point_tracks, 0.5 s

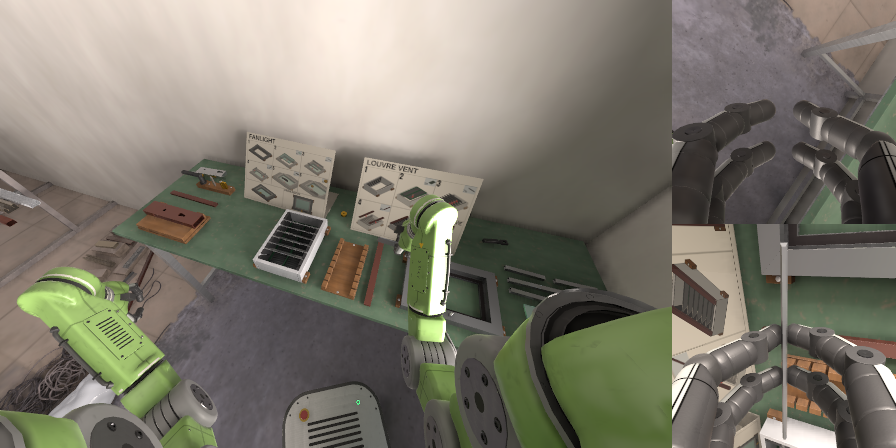R 217 68 722, 3 34 94, -31 90 -31, 0, tips 19 -6 146, 18 8 146, -18 7 146, -18 -7 146. L -566 228 618, -30 41 86, -27 -90 33, 13, tips 18 14 147, 18 -14 147, -18 -14 146, -18 15 146. Base. Camera 746, 0 -65 -76
0: (413.5, 233.1, 0.609)
1: (403.0, 241.2, 0.725)
2: (401.7, 246.9, 0.719)
3: (0.019, -0.006, 0.146)
4: (0.018, 0.008, 0.146)
5: (-0.018, 0.007, 0.146)
6: (-0.018, -0.007, 0.146)
10: (104.7, 300.6, 0.515)
11: (130.3, 299.4, 0.624)
12: (129.8, 311.5, 0.613)
13: (0.018, 0.014, 0.147)
14: (0.018, -0.014, 0.147)
15: (-0.018, -0.014, 0.146)
16: (-0.018, 0.015, 0.146)
base: (0.000, 0.000, 0.000)

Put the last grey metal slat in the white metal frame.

0: (371.8, 235.0, 0.595)
1: (363.5, 243.1, 0.711)
2: (361.8, 248.9, 0.704)
3: (0.019, 0.006, 0.140)
4: (0.018, -0.011, 0.136)
5: (-0.018, -0.011, 0.136)
6: (-0.018, 0.009, 0.137)
10: (104.7, 300.6, 0.515)
11: (130.3, 299.5, 0.624)
12: (129.9, 311.4, 0.613)
13: (0.018, 0.014, 0.146)
